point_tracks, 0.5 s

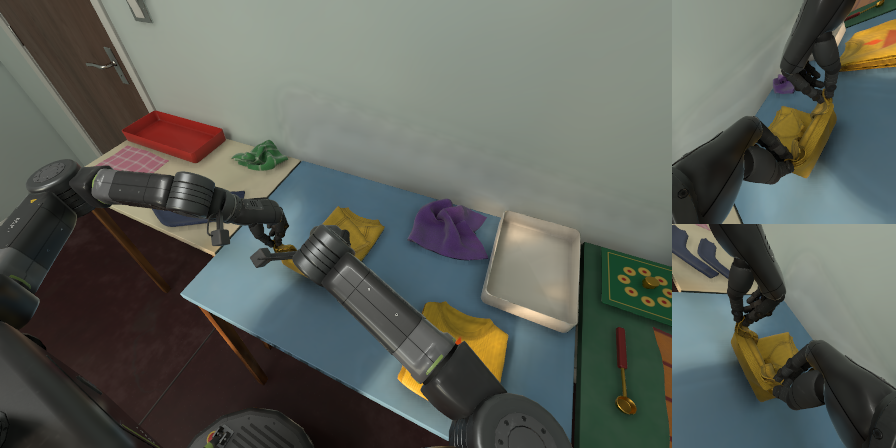R -26 84 687, 5 61 79, -3 -79 62, 0, tips 16 37 125, 23 51 126, 4 52 127, -13 47 122, -28 49 109. L -139 40 737, 11 64 76, -88 42 -22, 0, tips 13 -37 125, 19 -51 126, 4 -51 126, -13 -47 122, -27 -49 109. Base. Camera 725, -5 -67 -74
0: (317.8, 228.8, 0.592)
1: (323.1, 266.5, 0.681)
2: (323.0, 258.4, 0.693)
3: (0.016, 0.037, 0.125)
4: (0.023, 0.051, 0.126)
5: (0.004, 0.052, 0.127)
6: (-0.013, 0.047, 0.122)
7: (-0.028, 0.049, 0.109)
10: (259.5, 204.8, 0.645)
11: (270.6, 242.1, 0.734)
12: (278.7, 238.4, 0.739)
13: (0.013, -0.037, 0.125)
14: (0.019, -0.051, 0.126)
15: (0.004, -0.051, 0.126)
16: (-0.013, -0.047, 0.122)
17: (-0.027, -0.049, 0.109)
base: (0.000, 0.000, 0.000)

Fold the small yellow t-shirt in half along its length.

0: (330.0, 198.0, 0.592)
1: (334.2, 241.3, 0.678)
2: (334.1, 233.9, 0.690)
3: (0.017, 0.060, 0.116)
4: (0.020, 0.038, 0.120)
5: (0.005, 0.044, 0.123)
6: (-0.013, 0.046, 0.122)
7: (-0.028, 0.050, 0.109)
10: (272.8, 177.1, 0.643)
11: (280.1, 218.6, 0.731)
12: (288.2, 215.2, 0.736)
13: (0.018, -0.063, 0.116)
14: (0.019, -0.037, 0.121)
15: (0.005, -0.045, 0.123)
16: (-0.013, -0.047, 0.121)
17: (-0.028, -0.049, 0.109)
